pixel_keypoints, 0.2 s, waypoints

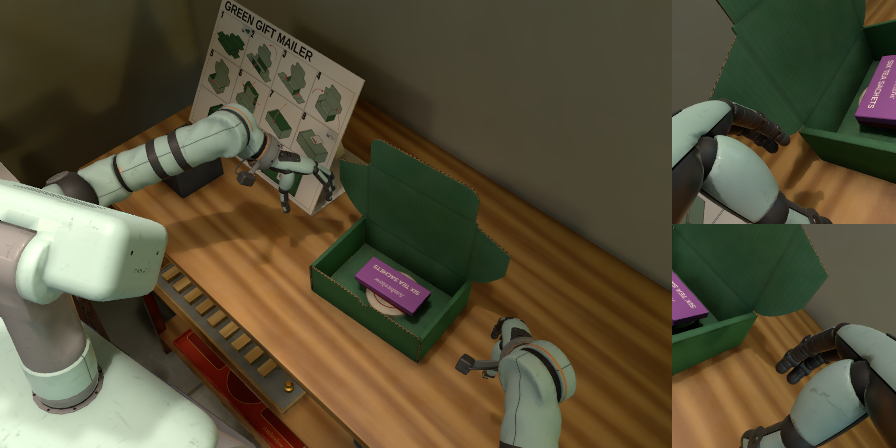R 238 196 1019, -17 50 85, 38 -76 53, 53, tips 13 6 105, 18 71 105, 3 72 105. L -51 -43 1230, 17 77 62, -95 31 -11, 68, tips 13 2 105, 18 -76 105, 4 -81 105. Base. Camera 1865, -1 -65 -76

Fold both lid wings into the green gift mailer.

R707633502656684513671641500t500510500i500492500m500492500 L451363511459461499490436502t500488500i500512500m500512500 B500500500
